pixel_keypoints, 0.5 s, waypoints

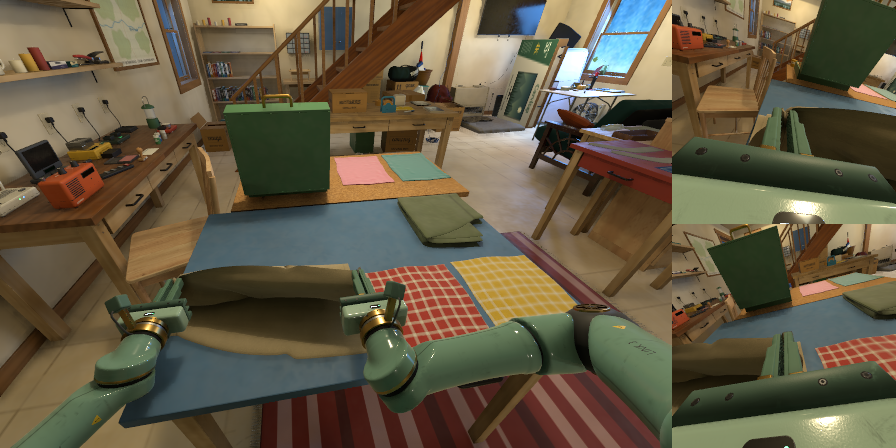R 47 111 547, -18 -48 86, 98 -10 16, 3. L -372 141 600, -16 -49 86, 99 -10 13, 10. Base. Head -20 34. Camera 1332, 0 -82 -57

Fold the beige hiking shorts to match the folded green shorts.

R543688480521623500529621498 L310660467342602486331605488 B500500500
